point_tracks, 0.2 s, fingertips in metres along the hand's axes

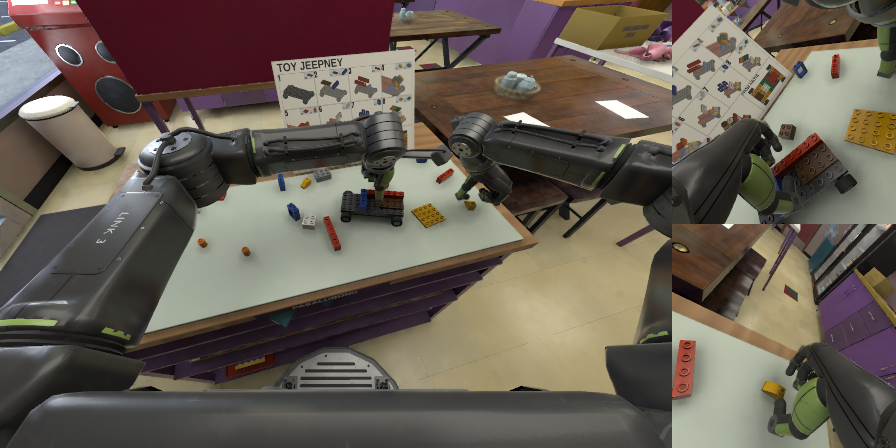R 369 -63 598, 0 62 79, 100 0 0, 21, tips 17 22 106, 17 72 108, 6 44 74, -10 40 66, -21 39 60. L 111 -83 568, 1 64 77, -21 75 -63, 23, tips 17 -20 106, 17 -73 107, 6 -44 74, -10 -40 66, -22 -39 60. Base. Head 0 52. Camera 471, 0 -61 -79
0: (499.0, 162.2, 0.504)
1: (465.4, 199.5, 0.598)
2: (480.9, 199.6, 0.598)
3 thumb: (0.017, 0.022, 0.106)
4 index: (0.017, 0.072, 0.108)
5 middle: (0.006, 0.044, 0.074)
6 ring: (-0.010, 0.040, 0.066)
7 little: (-0.021, 0.039, 0.060)
10: (387.0, 147.6, 0.476)
11: (378.2, 196.0, 0.554)
12: (379.7, 184.7, 0.581)
13 thumb: (0.017, -0.020, 0.106)
14 index: (0.017, -0.073, 0.107)
15 middle: (0.006, -0.044, 0.074)
16 ring: (-0.010, -0.040, 0.066)
17 little: (-0.022, -0.039, 0.060)
base: (0.000, 0.000, 0.000)
head: (0.000, 0.908)

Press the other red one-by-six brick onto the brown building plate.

0: (498.6, 162.0, 0.503)
1: (465.1, 199.5, 0.597)
2: (480.6, 199.5, 0.597)
4 index: (0.017, 0.073, 0.108)
6 ring: (-0.010, 0.040, 0.065)
7 little: (-0.021, 0.039, 0.059)
10: (372.0, 152.5, 0.454)
11: (362.5, 201.2, 0.535)
12: (369.2, 190.5, 0.559)
17 little: (-0.021, -0.039, 0.060)
